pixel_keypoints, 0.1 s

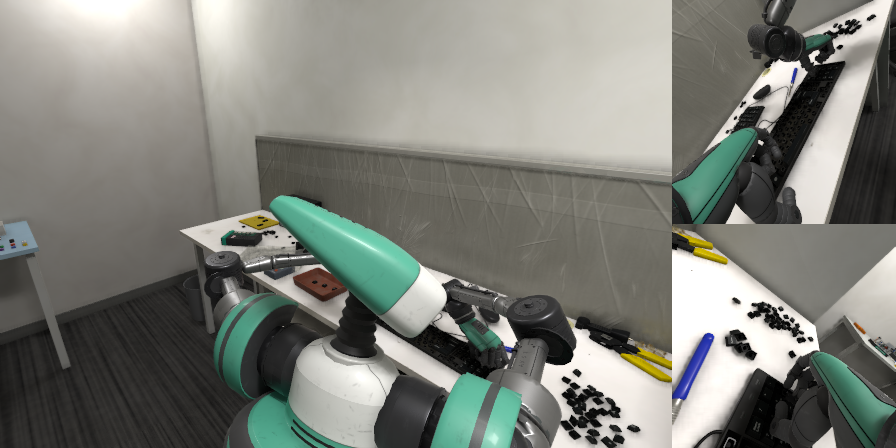R 413 387 947, 10 97 23, 62 12 -78, 9, tips 17 29 106, 18 64 107, 7 43 74, -10 40 65, -22 39 59. L 124 276 1082, 2 95 32, -99 6 -14, 27, tips 17 -18 107, 17 -75 108, 6 -43 74, -10 -40 66, -21 -39 59. Base. Camera 702, -1 -94 -33

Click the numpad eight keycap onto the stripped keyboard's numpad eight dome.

R647648500640702504654712497t500500500i500500500m500500500r500500500l500500500 L539579500530632499547630500t500500500m500500500r500499499l500500500 B500500500
